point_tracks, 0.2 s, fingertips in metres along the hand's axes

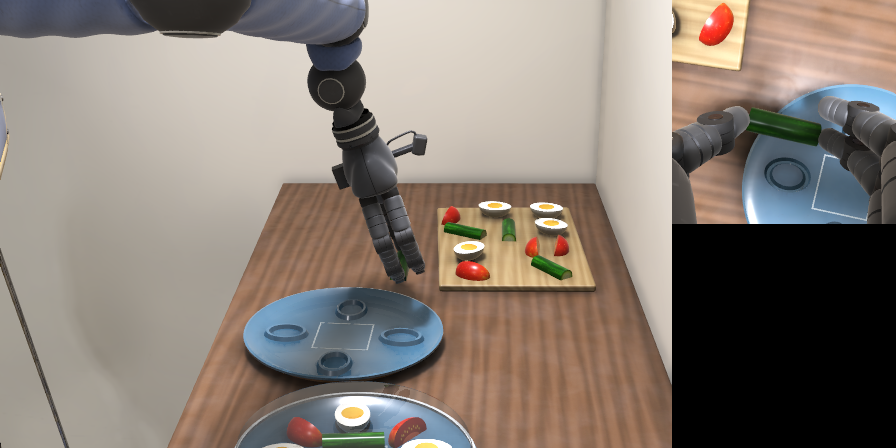R 95 39 1507, 36 86 37, 1 39 -92, 59, tips 0 -41 177, 15 38 178, -15 42 178. Base. Camera 1529, -3 -93 -36
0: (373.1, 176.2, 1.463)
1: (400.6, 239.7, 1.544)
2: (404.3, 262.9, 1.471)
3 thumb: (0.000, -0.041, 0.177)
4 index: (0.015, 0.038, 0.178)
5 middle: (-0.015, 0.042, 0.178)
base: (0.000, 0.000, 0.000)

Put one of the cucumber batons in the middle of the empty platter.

0: (335.0, 190.7, 1.431)
1: (365.0, 259.7, 1.500)
2: (366.6, 277.7, 1.439)
3 thumb: (0.000, -0.038, 0.176)
5 middle: (-0.015, 0.037, 0.178)
